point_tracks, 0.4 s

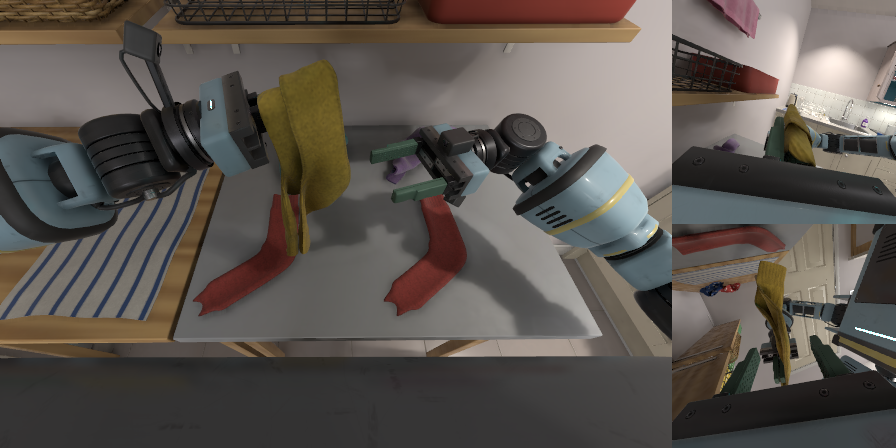R 77 -72 375, -95 25 -17, 31 79 -52, 70. L -21 -144 282, 93 -35 2, 31 77 -56, 3. Base. Head 0 56. Camera 467, 0 -56 -83
0: (460.2, 155.8, 0.396)
1: (375.9, 153.0, 0.399)
2: (401.8, 196.3, 0.352)
10: (211.3, 128.7, 0.279)
11: (318.9, 95.7, 0.275)
12: (313.2, 85.2, 0.288)
base: (0.000, 0.000, 0.000)
head: (-0.002, 0.975)

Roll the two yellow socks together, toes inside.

0: (459.1, 156.3, 0.397)
1: (375.0, 153.5, 0.400)
2: (400.8, 196.8, 0.353)
10: (208.9, 123.5, 0.274)
11: (319.0, 90.8, 0.270)
12: (312.5, 79.1, 0.284)
head: (-0.003, 0.972)
